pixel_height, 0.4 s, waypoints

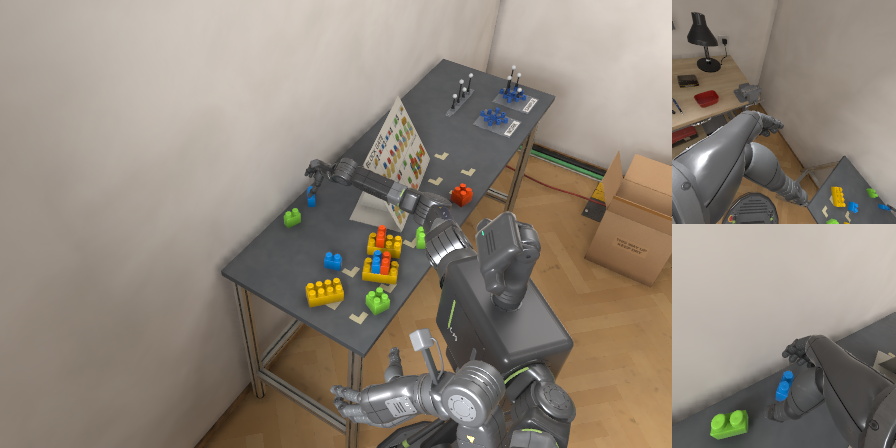R -87 1416 1558, -52 85 3, -10 -10 99, 79, tips 15 0 124, 21 94 125, 4 94 126, -13 95 121, -27 92 108. L 54 902 521, -24 58 78, 83 -30 48, 96, tips 15 12 123, 21 -106 124, 4 -106 125, -13 -107 122, -28 -104 102. Base. Camera 1540, 0 72 69, 100 0 0

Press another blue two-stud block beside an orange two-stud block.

R310183090503513498501t500500500i500501500m500501500r500501500l499503498 L365372638500500500500m500500500 B500500500
